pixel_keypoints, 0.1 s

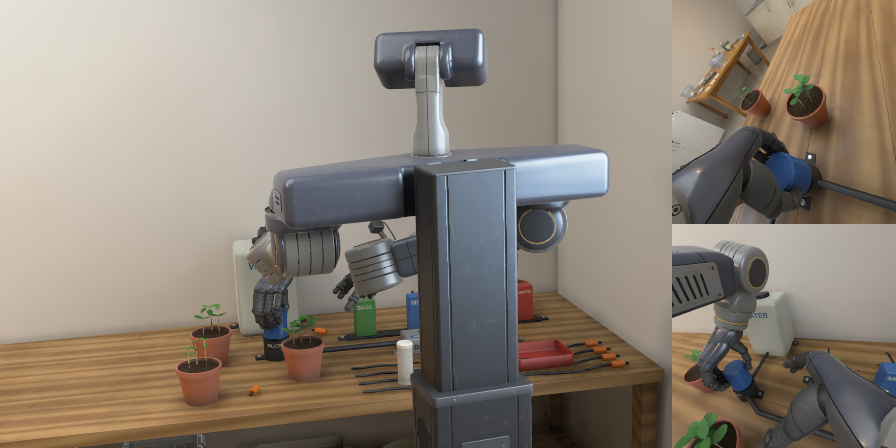R 19 167 2108, -67 74 4, -17 -20 96, 96, tips 15 -12 123, 23 106 124, 6 106 125, -9 40 66, -21 39 59. L -141 215 2147, 11 95 28, 63 -28 72, 48, tips 16 -16 124, 21 -78 126, 3 -79 125, -12 -72 122, -28 -74 109. Base. Camera 754, -5 -98 -21

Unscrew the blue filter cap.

R543551500t500500500i500500500l500500500 L431565500445633497429645502t501484498i499509499m501505499r500500500l500499500 B500500500
